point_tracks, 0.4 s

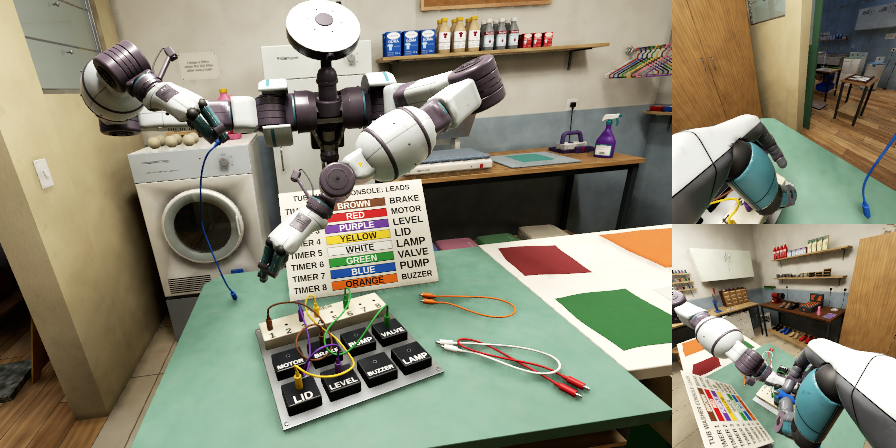R -257 -183 825, 51 62 60, 59 25 -76, 0, tips 23 43 133, 27 69 136, 9 55 79. L -149 108 847, -40 78 48, 38 -34 86, 17, tips 22 -32 153, 23 -84 155, 9 -54 93. Base. Camera 536, -7 -93 -35
0: (180.8, 98.2, 0.753)
1: (219.7, 141.5, 0.833)
2: (222.9, 142.2, 0.817)
3: (0.023, 0.043, 0.133)
4: (0.027, 0.069, 0.136)
5: (0.009, 0.055, 0.079)
10: (288.3, 229.4, 0.789)
11: (274.9, 265.9, 0.863)
12: (266.4, 273.0, 0.831)
13: (0.022, -0.032, 0.153)
14: (0.023, -0.084, 0.155)
15: (0.009, -0.054, 0.093)
base: (0.000, 0.000, 0.000)

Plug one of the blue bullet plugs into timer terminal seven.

0: (180.6, 98.2, 0.752)
1: (219.6, 141.5, 0.832)
2: (222.8, 142.3, 0.816)
3: (0.025, 0.050, 0.130)
4: (0.028, 0.062, 0.132)
10: (288.3, 229.6, 0.789)
11: (274.9, 266.0, 0.862)
12: (266.4, 273.2, 0.831)
